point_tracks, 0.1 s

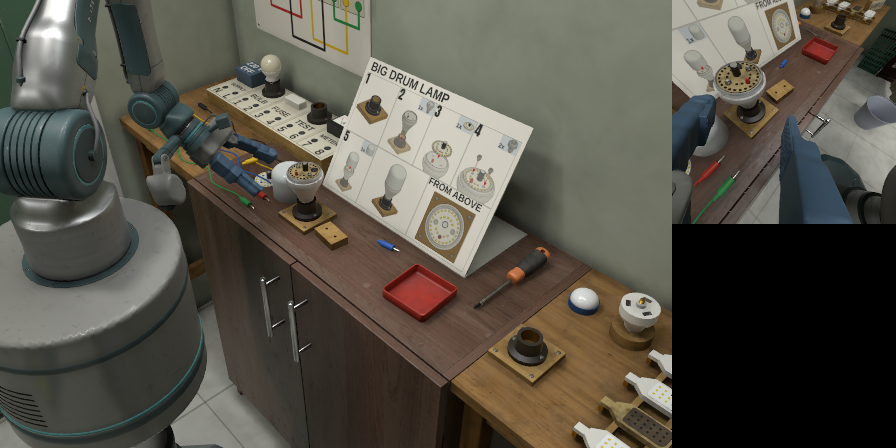R -158 -73 1314, 74 62 24, -38 69 -62, 77. Base. Camera 863, -4 -79 -62
0: (206.7, 146.7, 1.285)
1: (265.6, 170.5, 1.344)
2: (243.4, 202.7, 1.284)
base: (0.000, 0.000, 0.000)

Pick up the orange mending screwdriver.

0: (209.3, 149.7, 1.251)
1: (270.0, 180.4, 1.286)
2: (236.8, 212.3, 1.250)
